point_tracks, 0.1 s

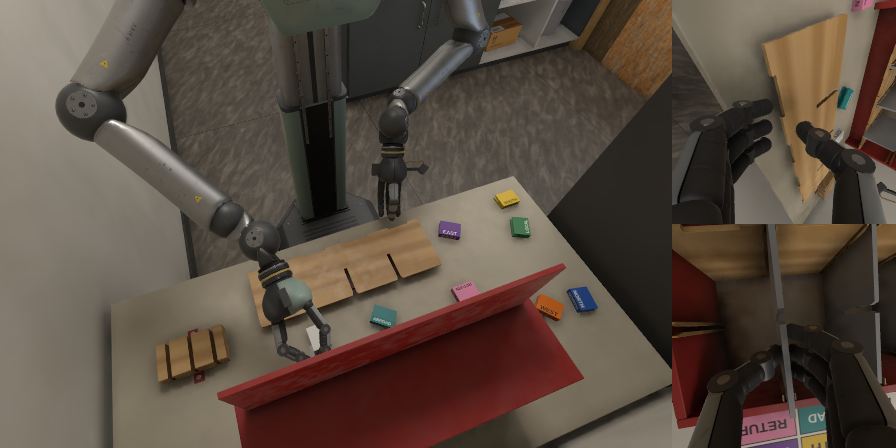R -40 237 626, 44 88 -16, 89 -41 19, 0, tips 0 -8 144, 23 9 146, 0 9 147, -23 9 146. L 148 -31 961, 1 97 26, -1 26 -97, 23, tips 0 22 145, 23 -20 146, 0 -20 146, -23 -20 146. Base. Camera 858, -2 -53 -85
0: (283.9, 295.1, 0.646)
1: (307.2, 360.1, 0.624)
2: (317.5, 354.7, 0.628)
3: (0.000, -0.008, 0.144)
4: (0.023, 0.009, 0.146)
5: (0.000, 0.009, 0.147)
6: (-0.023, 0.009, 0.146)
10: (391.1, 166.7, 0.930)
11: (390.8, 213.2, 0.940)
12: (388.6, 209.6, 0.982)
13: (0.000, 0.022, 0.145)
14: (0.023, -0.020, 0.146)
15: (0.000, -0.020, 0.146)
16: (-0.023, -0.020, 0.146)
base: (0.000, 0.000, 0.000)

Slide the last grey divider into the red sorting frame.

0: (287.7, 308.4, 0.634)
1: (311.6, 375.0, 0.613)
2: (322.0, 369.4, 0.617)
3: (0.000, 0.012, 0.134)
4: (0.023, -0.002, 0.142)
5: (0.000, -0.004, 0.141)
6: (-0.023, -0.002, 0.141)
10: (391.4, 167.1, 0.930)
11: (391.0, 213.6, 0.939)
12: (388.7, 209.9, 0.982)
13: (0.000, 0.021, 0.145)
